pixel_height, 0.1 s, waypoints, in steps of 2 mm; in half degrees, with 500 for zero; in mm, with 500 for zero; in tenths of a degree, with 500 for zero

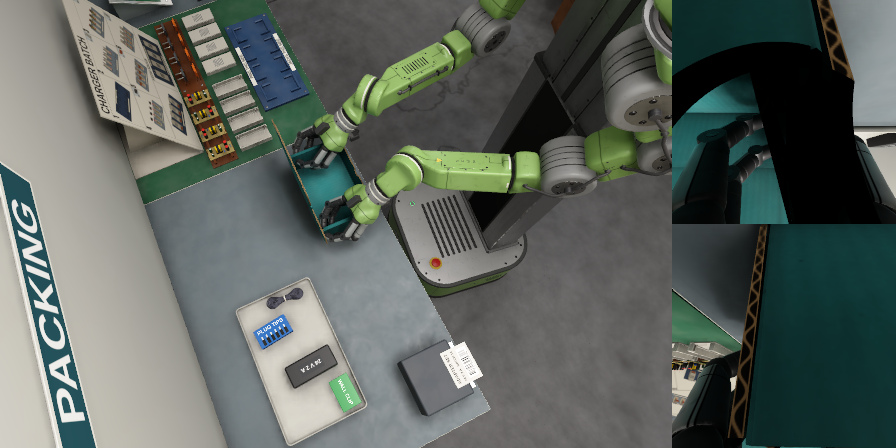R -101 1025 567, -68 68 -28, 40 2 -92, 3, tips 18 -12 143, 18 7 141, -18 7 141, -18 -12 143. L -29 1027 377, -67 68 -30, 39 -2 -92, 20, tips 18 14 144, 18 -21 145, -18 -12 143, -18 15 145. Base. Camera 1886, -1 93 36, 100 2 0

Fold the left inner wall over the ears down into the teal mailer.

R302159428501500500497t500517492i500479488m500472483r500533479 L329229429500500498480t500485493i500520493m500524488r500473486 B500500500
